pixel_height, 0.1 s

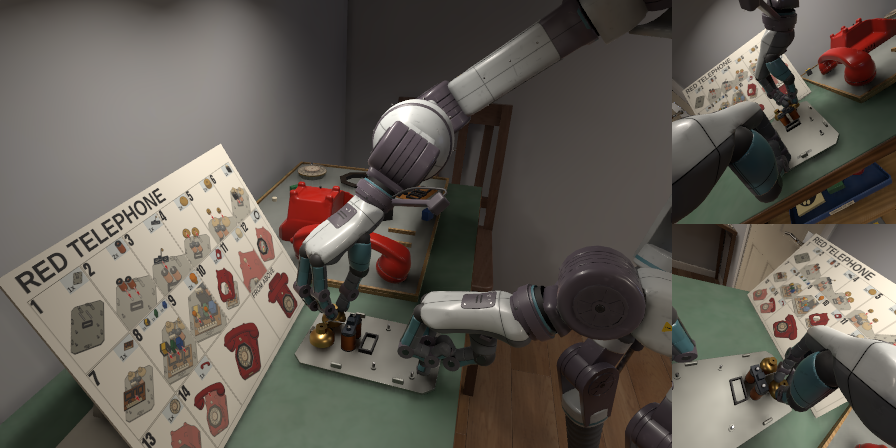R 1 451 628, -3 100 -3, -90 -4 -42, 6, tips 20 42 153, 33 66 154, 8 70 155. L 133 479 519, -25 96 10, 91 27 -31, 0, tips 30 -54 100, 25 -62 154, 8 -54 93. Base. Camera 503, 0 44 90, 100 -1 0

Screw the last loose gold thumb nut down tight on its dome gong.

R332305049502547501494t503512496i499498499m500494498 L426371016499500499500t500499500i499493501m500500500 B500500500
